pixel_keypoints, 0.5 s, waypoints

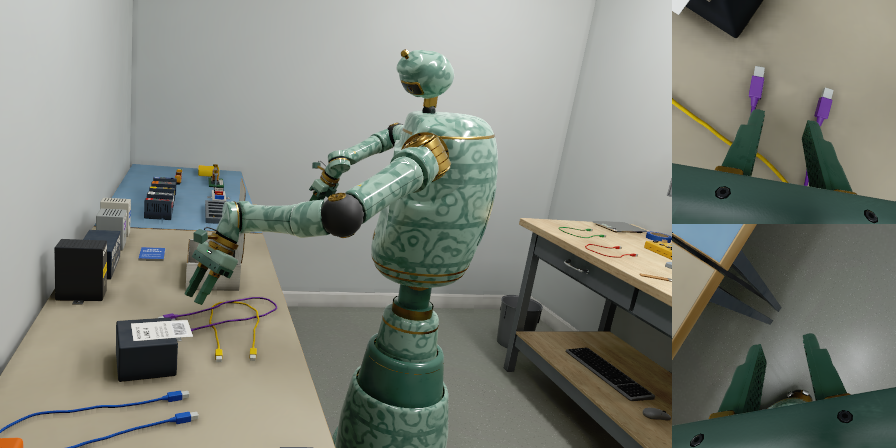R -88 -64 2105, -48 76 44, 52 -16 84, 35. L -332 168 1327, -47 88 -8, -67 -29 68, 36. Base. Camera 627, 11 -96 -26

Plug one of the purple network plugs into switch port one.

R491435500472475500480472500 L390542483360605481372618482 B500500500
